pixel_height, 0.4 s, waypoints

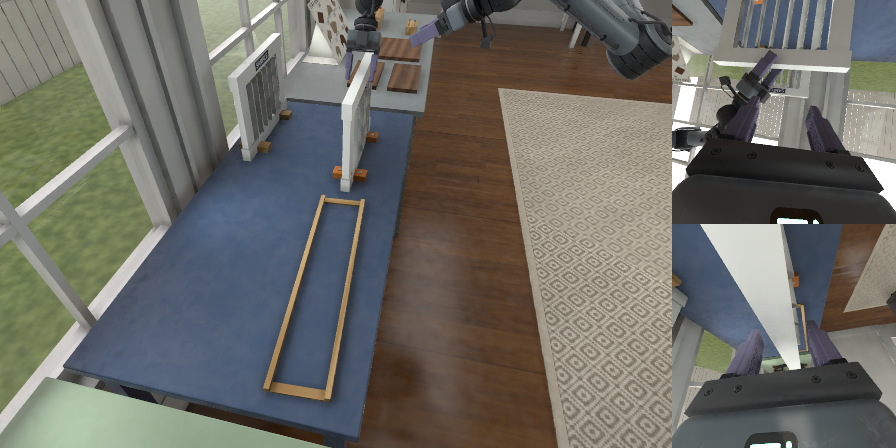R 72 485 1159, -11 86 -50, 97 0 -22, 62. L 214 332 1042, -71 58 40, -49 0 -87, 66. Base. Camera 767, 0 68 73, 100 0 0

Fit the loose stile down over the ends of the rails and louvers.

R359074286500500500503 L420034435
